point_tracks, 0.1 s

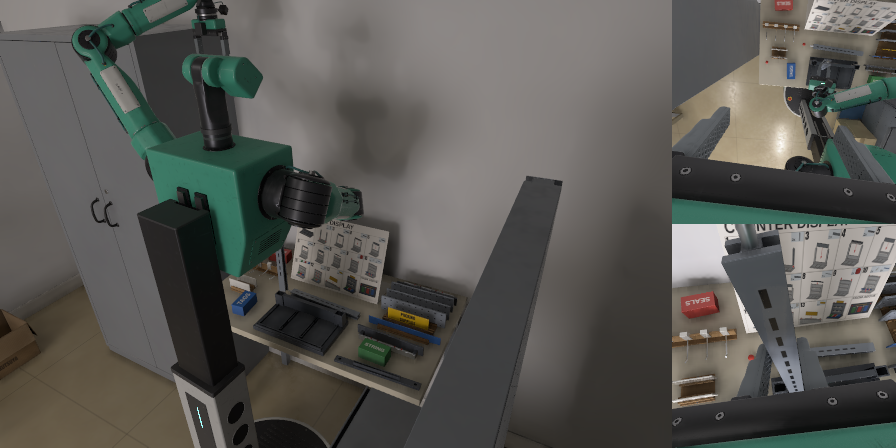R -223 45 1664, 49 34 80, 84 6 -54, 28. L -405 -546 1468, 4 88 47, 83 24 -51, 110. Base. Camera 1149, -4 -88 -48
0: (255.0, 224.4, 1.568)
1: (270.6, 234.6, 1.677)
2: (280.4, 235.5, 1.651)
10: (206.5, 18.3, 1.412)
11: (226.6, 59.1, 1.435)
12: (199.6, 57.1, 1.501)
base: (0.000, 0.000, 0.000)

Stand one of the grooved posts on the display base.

0: (254.6, 224.2, 1.573)
1: (272.6, 234.6, 1.675)
2: (276.7, 235.0, 1.665)
10: (206.6, 18.3, 1.411)
11: (226.7, 59.1, 1.435)
12: (199.7, 57.1, 1.501)
